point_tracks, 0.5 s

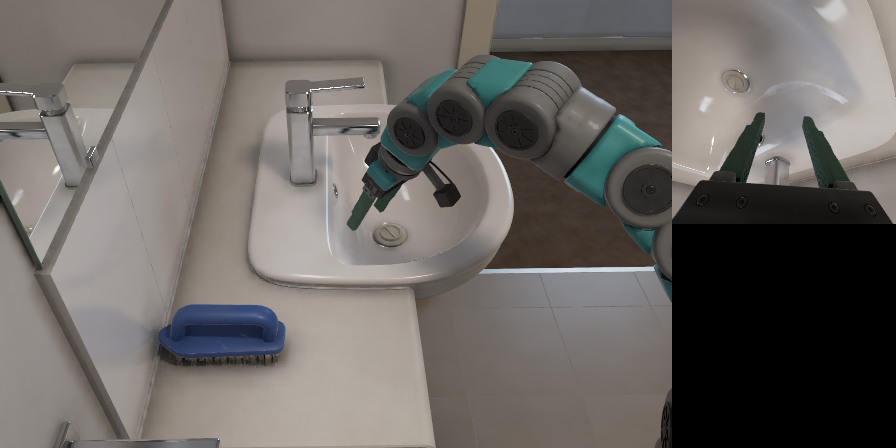R 49 -17 936, -27 49 83, -71 47 -52, 50. Camera 1426, -1 -73 -68
0: (394.2, 167.7, 0.837)
1: (382.2, 201.6, 0.954)
2: (351.1, 222.6, 0.918)

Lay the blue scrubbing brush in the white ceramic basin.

0: (362.6, 168.8, 0.744)
1: (340.9, 207.3, 0.859)
2: (317.5, 241.8, 0.808)
